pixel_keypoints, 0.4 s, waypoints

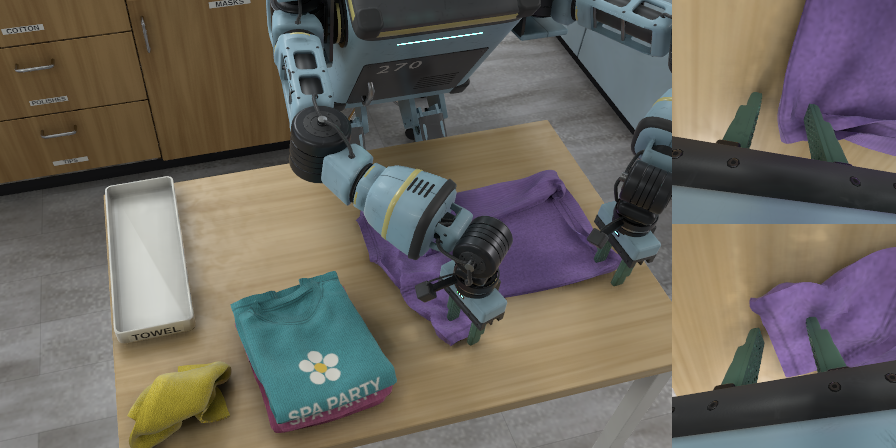R 216 172 1230, 0 66 75, -51 -64 57, 45. L 494 79 1316, -2 66 75, -32 -71 62, 46. Base. Camera 1828, 1 -66 -75

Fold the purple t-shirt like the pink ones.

R636587502636669504615633500 L792500502762547500780583503 B500500500
